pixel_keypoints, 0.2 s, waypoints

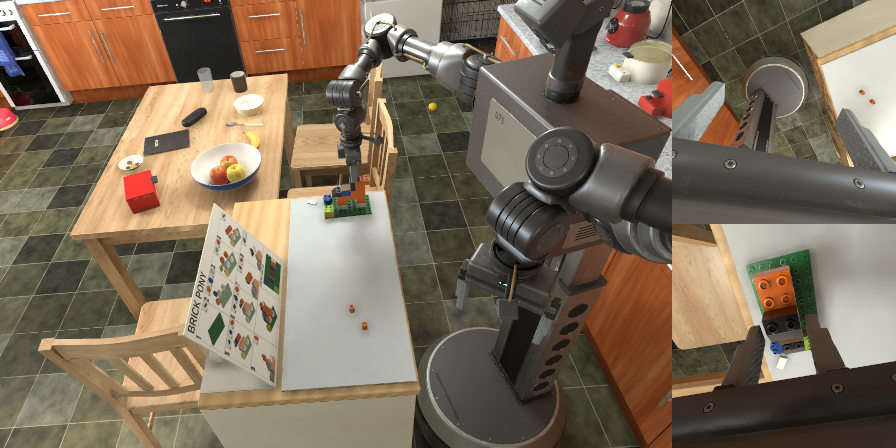R 57 -162 1496, 7 71 70, 8 69 -72, 41. L 252 143 710, 8 71 70, -82 -35 46, 110. Base. Camera 1078, -8 -71 -69

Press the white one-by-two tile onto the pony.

R513368489513407489515424489 L676561500 B500500500
